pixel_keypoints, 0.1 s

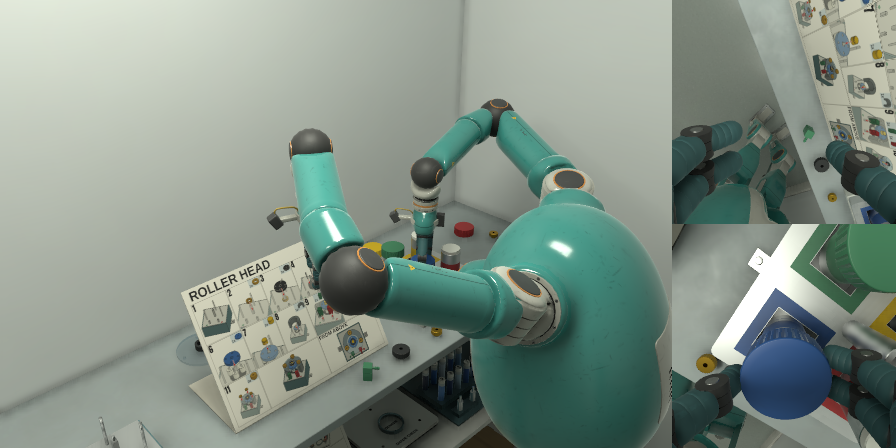R 212 90 1629, 2 88 48, 17 -47 86, 49, tips 0 -33 145, 12 33 147, -12 33 146. L -35 85 1221, 3 89 46, -30 -43 85, 56, tips 0 37 145, 12 -36 146, -12 -36 146. Base. Camera 979, -4 -89 -46

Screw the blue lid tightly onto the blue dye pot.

R586490500579562508591548493t500518496i500485497m500484497 L477480500474552502486584498t500500500i500500500m500500500 B500500500
